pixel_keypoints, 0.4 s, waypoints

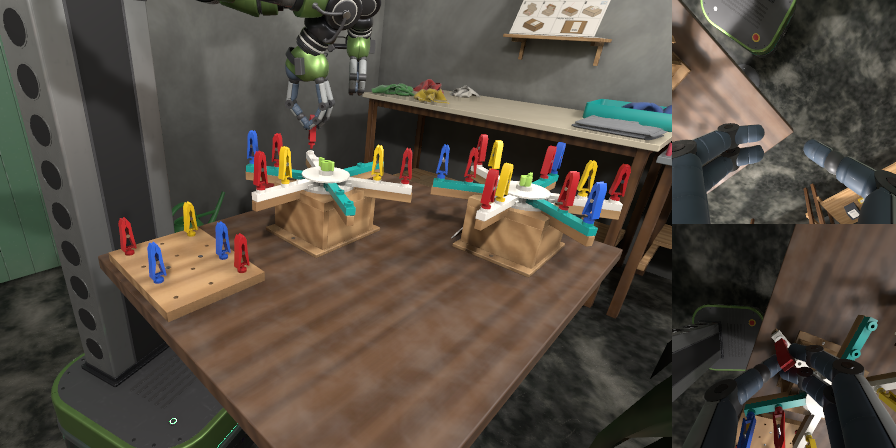R -55 -219 892, 4 90 44, 95 11 -30, 0, tips 0 -9 145, 12 13 147, -12 2 144. L 50 -341 1088, -5 91 42, -1 -42 91, 37, tips 0 28 130, 12 -27 131, -12 -26 131. Base. Camera 354, 5 -91 -42

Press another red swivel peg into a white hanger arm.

R467262501468350503477350503t500507497i500487495m500500500 L521231500517303503519307496t500500500i500500500m500500500 B500500500
